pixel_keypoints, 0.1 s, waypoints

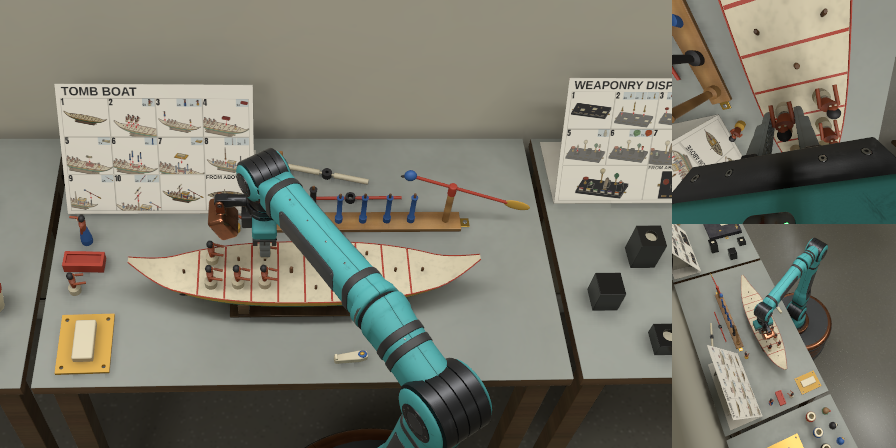R -145 42 1890, -5 59 80, 4 81 -59, 28. Camera 1696, 5 -59 -81

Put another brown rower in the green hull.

R428482504429528500429540509
